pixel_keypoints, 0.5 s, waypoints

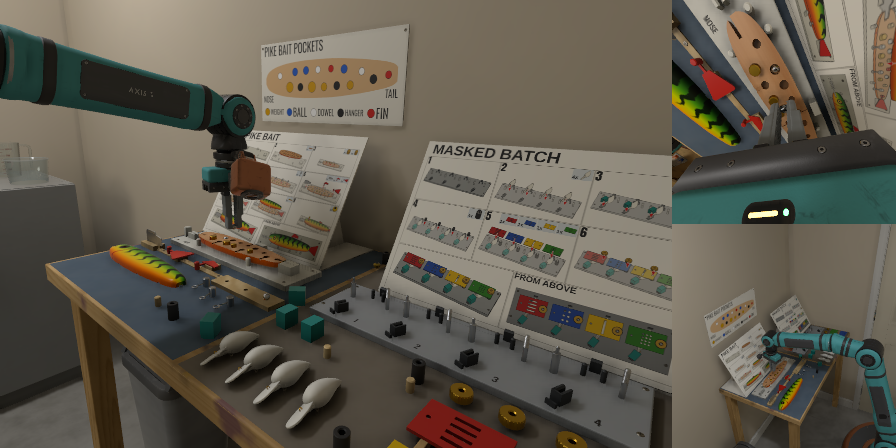R -223 -3 858, -2 97 25, 82 -12 56, 10. Base. Camera 300, 3 -97 -26

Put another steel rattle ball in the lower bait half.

R394427527393508530401506524 B500500500
